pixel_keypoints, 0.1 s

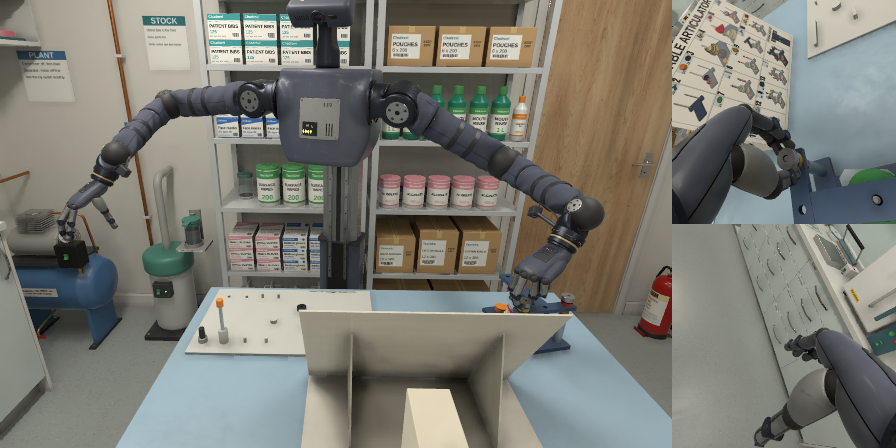R -679 18 1108, -1 93 36, -70 25 -67, 96, tips 15 -12 123, 21 106 124, 4 106 125, -13 107 122, -28 104 102. L 418 170 881, 0 93 37, 91 -15 39, 19, tips 16 -29 124, 24 -63 125, 6 -64 124, -10 -43 56, -22 -41 51. Base. Camera 615, 1 -93 -37

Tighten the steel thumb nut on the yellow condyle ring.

R247447499278501500232518500t500500500 L697540498692613490681612508t499482494i499507497m500507497r500500500l500500500 B500500500
